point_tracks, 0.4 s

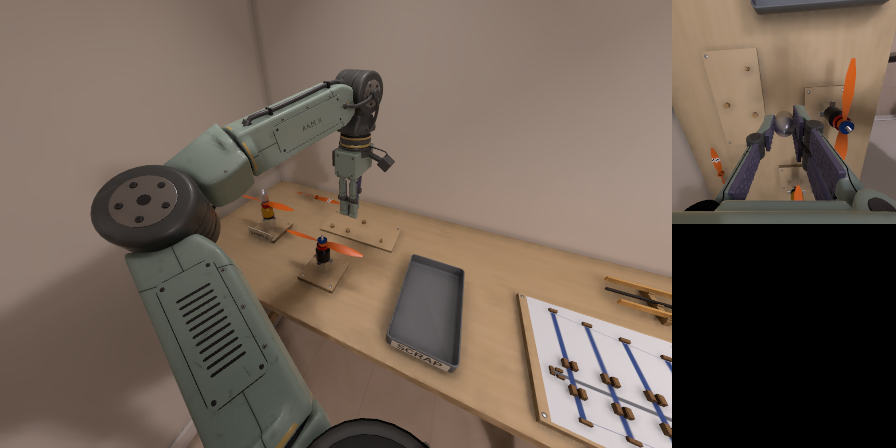R 40 -44 555, 0 79 61, -51 52 -68, 22. Base. Head 18 37. Camera 462, 0 -80 -61
0: (353.3, 158.2, 0.482)
1: (354.8, 201.3, 0.569)
2: (347.0, 209.3, 0.541)
base: (0.000, 0.000, 0.000)
head: (0.322, 0.652)

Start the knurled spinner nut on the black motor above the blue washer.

0: (332.7, 160.4, 0.438)
1: (331.8, 207.2, 0.524)
2: (334.5, 215.4, 0.497)
